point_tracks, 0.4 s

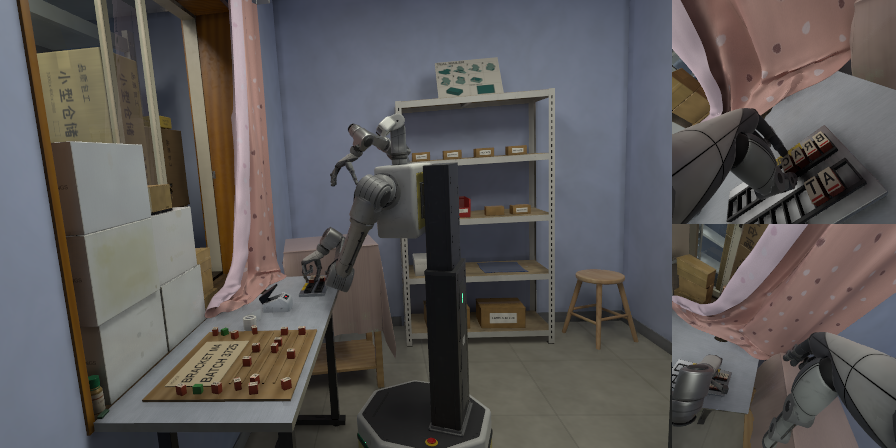R 42 -199 2149, 7 99 14, -90 0 43, 104, tips 9 -10 133, 25 112 135, 7 113 135, -11 113 131. L -116 262 2117, 4 99 16, 99 -2 -12, 16, tips 15 -29 134, 16 -73 135, 7 -48 69, -11 -46 61. Base. Camera 598, -7 -99 -14
0: (341.9, 157.1, 2.131)
1: (355.4, 181.5, 2.122)
2: (332.1, 182.6, 2.175)
3: (0.009, -0.010, 0.133)
4: (0.025, 0.112, 0.135)
5: (0.007, 0.113, 0.135)
6: (-0.011, 0.113, 0.131)
10: (309.3, 253.3, 2.098)
11: (314.3, 277.7, 2.115)
12: (307.0, 277.8, 2.119)
13: (0.015, -0.029, 0.134)
14: (0.016, -0.073, 0.135)
15: (0.007, -0.048, 0.069)
16: (-0.011, -0.046, 0.061)
base: (0.000, 0.000, 0.000)

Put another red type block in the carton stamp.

10: (309.1, 250.8, 2.095)
11: (314.2, 275.3, 2.112)
12: (306.8, 275.4, 2.117)
13: (0.015, -0.028, 0.134)
15: (0.007, -0.047, 0.076)
16: (-0.011, -0.044, 0.070)
